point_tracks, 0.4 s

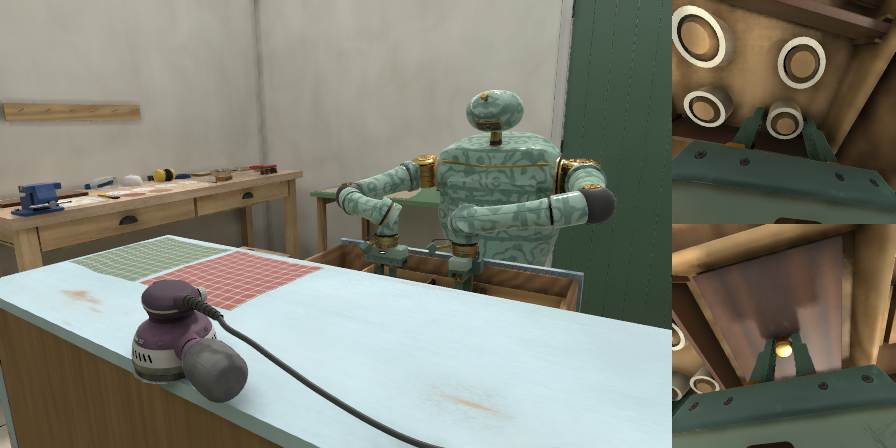R 143 176 1260, 3 97 23, -83 -10 54, 23. L 337 197 1183, 4 98 22, 57 -20 80, 53. Base. Camera 486, -2 -97 -22
0: (385.4, 244.4, 1.232)
1: (392.6, 286.8, 1.248)
2: (378.9, 284.1, 1.271)
10: (463.9, 254.0, 1.157)
11: (467.3, 293.1, 1.212)
12: (457.9, 302.4, 1.154)
base: (0.000, 0.000, 0.000)

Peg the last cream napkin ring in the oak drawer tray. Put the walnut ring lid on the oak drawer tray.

0: (385.7, 232.7, 1.224)
1: (389.3, 274.9, 1.246)
2: (382.6, 273.7, 1.257)
10: (465.9, 239.7, 1.146)
11: (469.3, 279.9, 1.201)
12: (459.9, 288.5, 1.142)
